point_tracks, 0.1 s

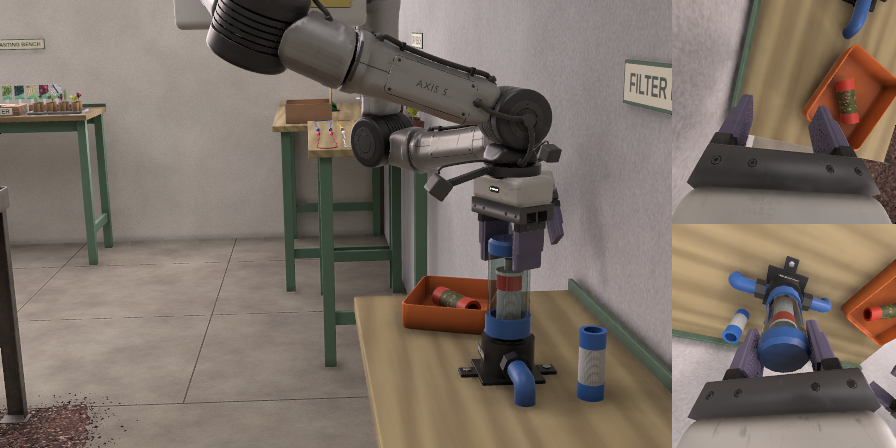R 219 38 1105, 2 98 22, -48 -18 86, 52. L 311 17 1398, 10 91 -40, -99 5 -12, 70. Camera 445, -2 -98 -22
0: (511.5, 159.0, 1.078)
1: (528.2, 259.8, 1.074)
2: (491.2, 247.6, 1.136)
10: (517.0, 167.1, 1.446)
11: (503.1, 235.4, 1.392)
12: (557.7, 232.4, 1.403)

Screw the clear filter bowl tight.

0: (510.8, 158.9, 1.079)
1: (514.4, 259.5, 1.077)
2: (502.8, 247.5, 1.135)
10: (516.9, 167.0, 1.446)
11: (503.1, 235.3, 1.392)
12: (557.6, 232.3, 1.403)
